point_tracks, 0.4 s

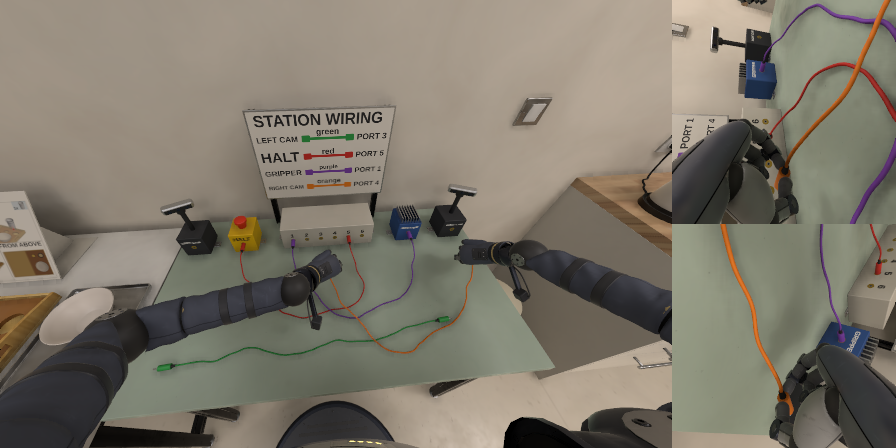R 451 104 749, 45 2 89, -89 10 44, 3, tips 17 33 107, 18 58 108, 7 45 63, -10 43 56, -22 42 51. L -37 140 716, -22 9 97, -90 36 -24, 3, tips 17 -34 106, 18 -59 108, 7 -45 62, -10 -43 56, -22 -42 51. Base. Camera 662, 0 -70 -71
0: (473.6, 258.1, 0.642)
1: (473.8, 253.8, 0.744)
2: (465.8, 254.1, 0.755)
3: (0.017, 0.033, 0.107)
4: (0.018, 0.058, 0.108)
5: (0.007, 0.045, 0.063)
6: (-0.010, 0.043, 0.056)
7: (-0.022, 0.042, 0.051)
10: (331.0, 271.1, 0.599)
11: (320.3, 268.2, 0.713)
12: (326.7, 265.3, 0.718)
13: (0.017, -0.034, 0.106)
14: (0.018, -0.059, 0.108)
15: (0.007, -0.045, 0.062)
16: (-0.010, -0.043, 0.056)
17: (-0.022, -0.042, 0.051)
base: (0.000, 0.000, 0.000)

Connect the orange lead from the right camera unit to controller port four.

0: (468.8, 244.7, 0.684)
1: (463.8, 240.4, 0.795)
2: (457.7, 242.1, 0.801)
3: (0.017, 0.037, 0.104)
4: (0.019, 0.053, 0.105)
5: (0.007, 0.044, 0.063)
7: (-0.021, 0.042, 0.051)
10: (336.8, 254.1, 0.649)
11: (332.7, 252.0, 0.769)
12: (338.4, 250.8, 0.770)
13: (0.018, -0.045, 0.101)
14: (0.020, -0.048, 0.102)
15: (0.007, -0.045, 0.063)
16: (-0.010, -0.042, 0.056)
17: (-0.022, -0.042, 0.050)
